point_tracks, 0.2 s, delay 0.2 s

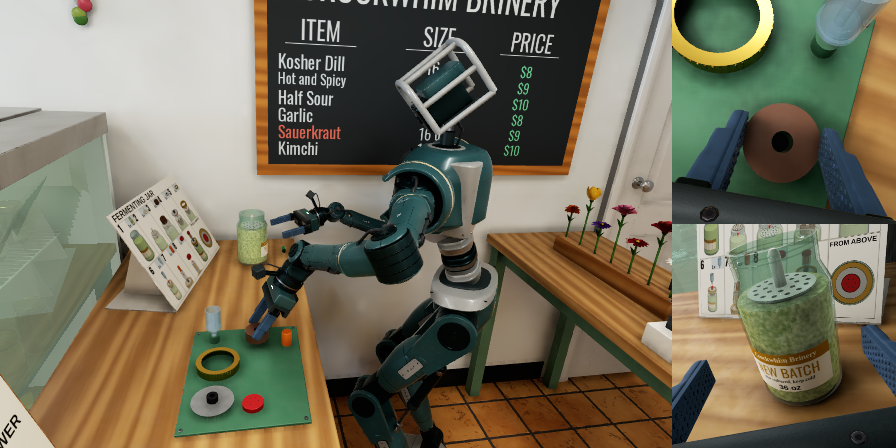R -190 13 1477, -89 26 -38, -45 -34 83, 110. L -189 244 1037, -56 81 14, -29 -35 89, 53. Base. Camera 1454, 5 -93 -36
0: (311.1, 217.7, 1.522)
1: (285.8, 233.7, 1.423)
2: (272.5, 220.5, 1.530)
10: (283.0, 285.5, 1.020)
11: (253.4, 317.3, 1.069)
12: (257.4, 334.6, 1.004)
base: (0.000, 0.000, 0.000)

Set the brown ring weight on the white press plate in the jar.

0: (311.2, 217.6, 1.522)
1: (285.8, 233.7, 1.423)
2: (272.5, 220.5, 1.531)
10: (282.1, 255.1, 1.048)
11: (255.4, 285.6, 1.106)
12: (254.7, 300.1, 1.042)
